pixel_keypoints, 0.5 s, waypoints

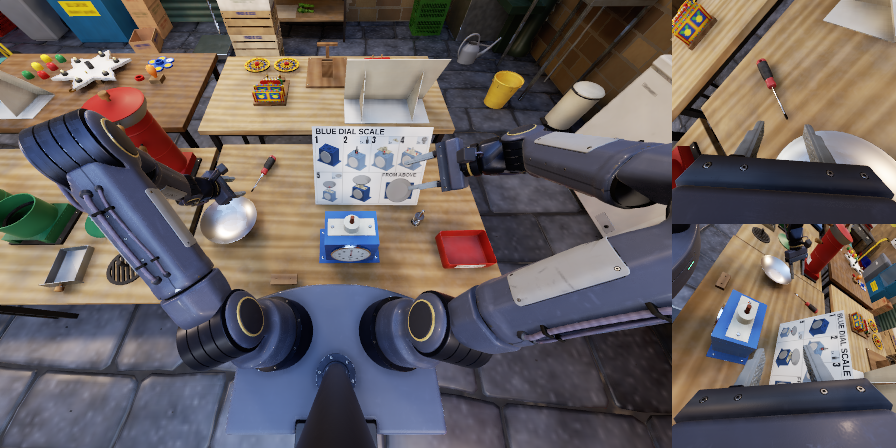R 197 -127 581, -73 7 68, -19 -98 -10, 54. L -372 -140 838, 22 -20 95, 61 79 3, 56. Base. Head 0 62. Camera 788, 0 -47 -88

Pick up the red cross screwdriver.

R598372575553410555545380475 L396415593424423573407414589 B500500500 E500500
